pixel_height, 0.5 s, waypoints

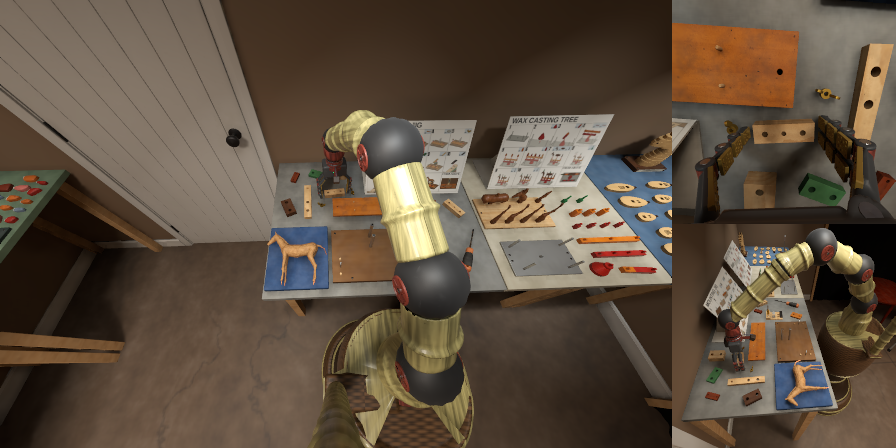R -5 779 639, 0 100 1, -99 0 -14, 106. Base. Head 0 58. Camera 798, 0 86 52, 100 0 0

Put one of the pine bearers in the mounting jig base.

R333191020500500500474 B500500500
